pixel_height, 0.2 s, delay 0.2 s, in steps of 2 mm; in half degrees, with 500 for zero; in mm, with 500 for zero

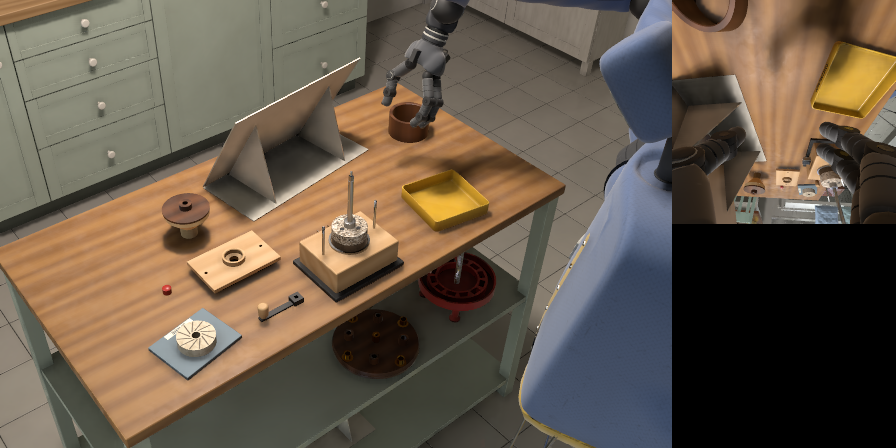R 182 1072 1708, -33 91 -25, 61 1 -79, 95, tips 0 -62 177, 15 55 178, -15 56 178. Camera 2122, 1 64 76, 100 -1 0

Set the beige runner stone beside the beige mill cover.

R391131529499499500495t500505500i500500500m500500500
